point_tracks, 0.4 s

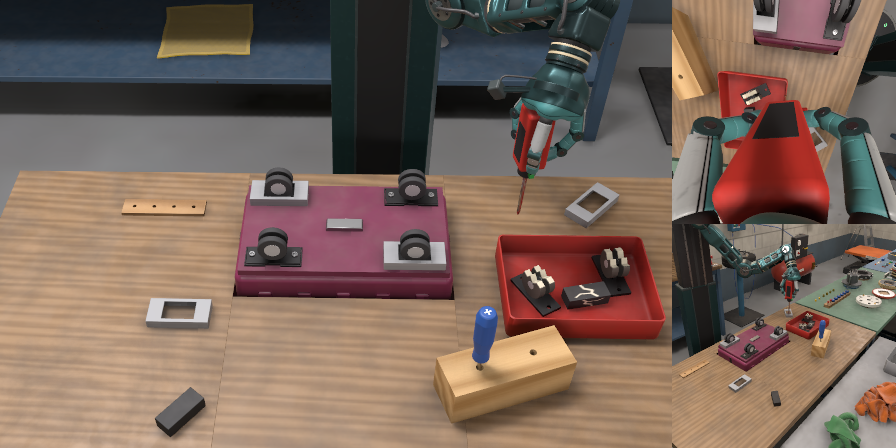R 310 -106 1312, -7 73 68, 41 -60 68, 31, tips 0 -30 151, 25 14 150, -11 6 147. Base. Camera 1096, -1 -70 -72
0: (556.9, 88.7, 1.230)
1: (533.0, 163.1, 1.295)
2: (541.5, 144.9, 1.330)
3: (0.000, -0.030, 0.151)
4: (0.025, 0.014, 0.150)
5: (-0.011, 0.006, 0.147)
base: (0.000, 0.000, 0.000)

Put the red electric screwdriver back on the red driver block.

0: (556.7, 88.5, 1.229)
1: (532.6, 163.1, 1.293)
2: (541.2, 144.7, 1.329)
3: (0.000, 0.016, 0.120)
4: (-0.022, -0.016, 0.105)
5: (0.026, -0.017, 0.108)
base: (0.056, 0.000, 0.016)
